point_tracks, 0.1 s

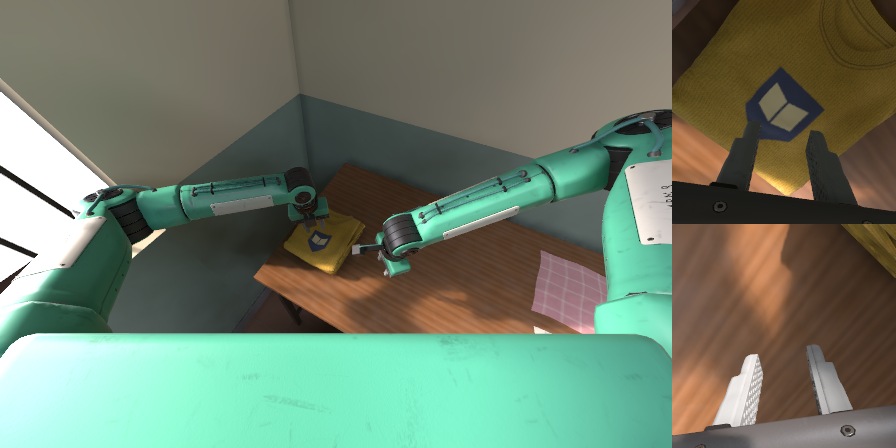R 143 119 663, 1 46 89, -28 -85 45, 37. L -68 10 740, 11 50 86, 98 -19 -1, 38. Base. Head 0 54. Camera 1535, 0 -58 -81
0: (392.8, 248.9, 0.557)
1: (387.7, 272.9, 0.650)
2: (380.4, 254.8, 0.676)
10: (306.2, 205.1, 0.638)
11: (322.8, 224.4, 0.740)
12: (305.5, 227.9, 0.741)
base: (0.000, 0.000, 0.000)
head: (0.001, 0.949)

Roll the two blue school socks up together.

0: (400.1, 245.9, 0.565)
1: (395.0, 272.6, 0.653)
2: (385.5, 255.7, 0.680)
10: (312.8, 201.8, 0.648)
11: (326.4, 224.2, 0.747)
12: (309.0, 225.2, 0.749)
